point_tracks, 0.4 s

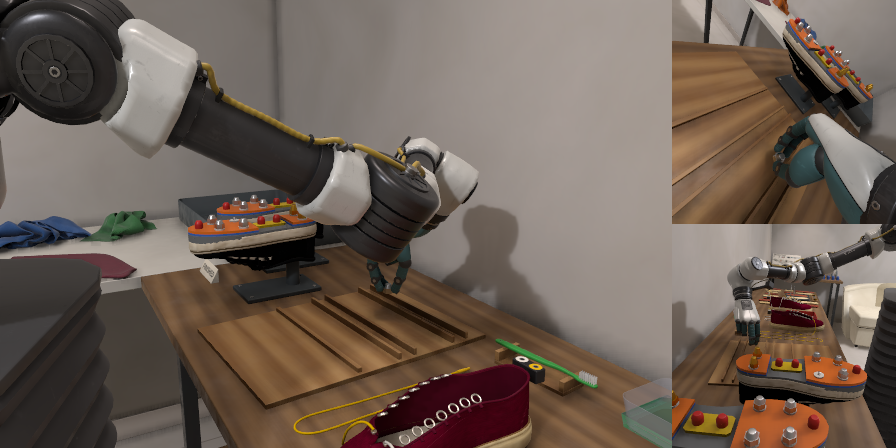R 94 108 994, -1 98 22, -78 -14 61, 11, tips 15 33 124, 24 59 126, 6 59 124, -10 43 56, -22 42 51. Base. Camera 418, -1 -97 -24
0: (389.5, 217.7, 0.968)
1: (394.9, 285.3, 0.985)
2: (380.4, 281.7, 1.003)
3: (0.015, 0.033, 0.124)
4: (0.024, 0.059, 0.126)
5: (0.006, 0.059, 0.124)
6: (-0.010, 0.043, 0.056)
7: (-0.022, 0.042, 0.051)
base: (0.000, 0.000, 0.000)

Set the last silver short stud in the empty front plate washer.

0: (354.2, 180.0, 1.011)
1: (356.0, 245.6, 1.025)
2: (346.1, 244.3, 1.033)
3: (0.018, 0.042, 0.122)
4: (0.023, 0.052, 0.124)
5: (0.006, 0.056, 0.124)
6: (-0.010, 0.044, 0.055)
7: (-0.021, 0.041, 0.051)
base: (0.000, 0.000, -0.001)
